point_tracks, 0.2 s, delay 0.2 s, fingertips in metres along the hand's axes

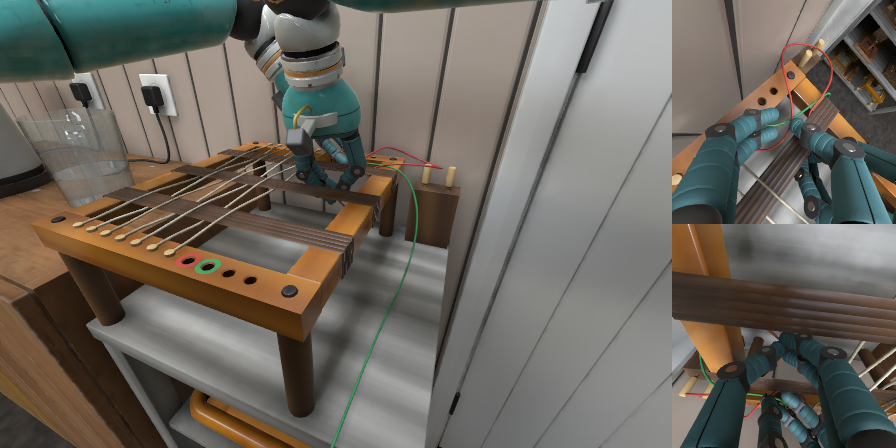R -2 -50 402, 13 68 72, -97 -6 24, 0, tips 0 -6 147, 12 3 147, -12 5 148. L 23 -109 442, 61 71 36, 29 22 -93, 11, tips 0 15 145, 12 -14 146, -12 -14 146. Base. Head 12 30. Camera 279, 0 -87 -50
0: (318.8, 104.0, 0.316)
1: (340.5, 187.8, 0.399)
2: (326.8, 187.4, 0.404)
3 thumb: (0.000, -0.006, 0.147)
4 index: (0.012, 0.003, 0.147)
5 middle: (-0.012, 0.005, 0.148)
10: (298.8, 85.2, 0.399)
11: (353.1, 152.9, 0.427)
12: (346.2, 153.1, 0.456)
13 thumb: (0.000, 0.015, 0.145)
14 index: (0.012, -0.014, 0.146)
15 middle: (-0.012, -0.014, 0.146)
base: (0.000, 0.000, 0.000)
head: (0.209, 0.524)

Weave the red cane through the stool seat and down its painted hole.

0: (315.3, 85.7, 0.299)
1: (338.7, 177.0, 0.383)
2: (324.4, 176.7, 0.388)
3 thumb: (0.000, 0.000, 0.144)
4 index: (0.012, -0.001, 0.146)
5 middle: (-0.012, 0.000, 0.145)
10: (286.9, 64.4, 0.384)
11: (343.6, 136.6, 0.410)
12: (336.1, 138.8, 0.441)
13 thumb: (0.000, 0.016, 0.146)
14 index: (0.012, -0.014, 0.147)
15 middle: (-0.012, -0.015, 0.147)
